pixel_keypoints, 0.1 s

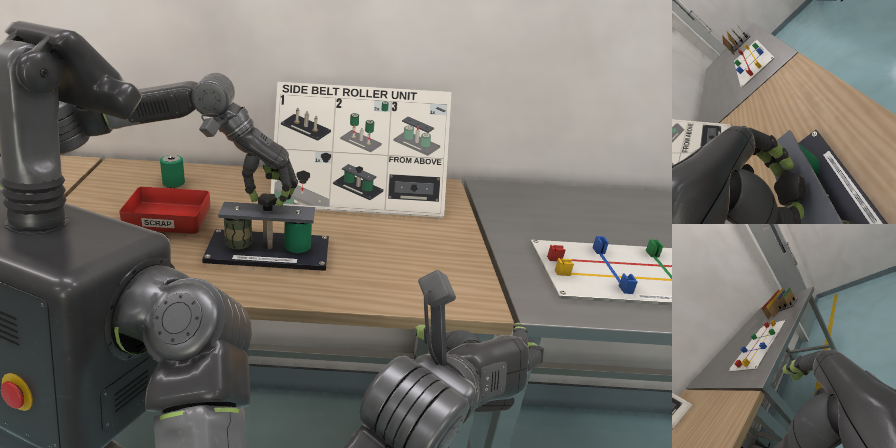R 162 132 672, -4 -8 100, 100 5 5, 96, tips 15 -12 123, 23 106 124, 6 106 125, -10 40 66, -21 39 60. L -136 -54 1123, -6 87 50, -99 -9 4, 37, tips 15 -21 124, 24 -72 125, 6 -73 125, -10 -40 66, -22 -39 59. Base. Camera 643, 5 -87 -49

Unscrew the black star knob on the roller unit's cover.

R668713500586660500681666500t500500500i499500500m500500500r500500500l500500500 L432374500423453509441464492t500495500i500503500m500504500r500500499l501500501 B500500500
